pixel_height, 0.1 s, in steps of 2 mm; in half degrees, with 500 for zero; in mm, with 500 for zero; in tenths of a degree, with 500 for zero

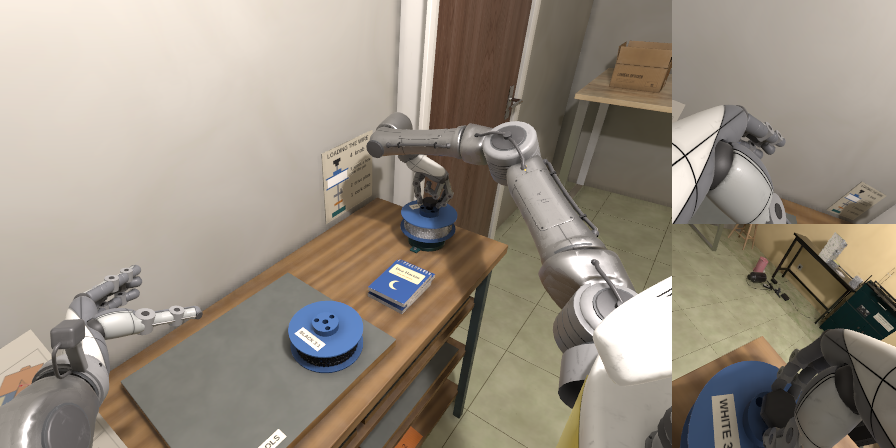R 246 600 1041, 0 100 -1, 93 0 -37, 36, tips 14 23 134, 27 74 135, 6 75 135, -12 47 60. L -247 365 417, 52 26 81, 84 0 -54, 104, tips 9 10 133, 25 -112 135, 7 -113 135, -11 -113 131. Base. Camera 1599, -2 54 84, 100 4 0

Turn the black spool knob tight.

R430200499500502500501t500499500i500501500m500501500r500499500 L159291617500500500500 B500500500
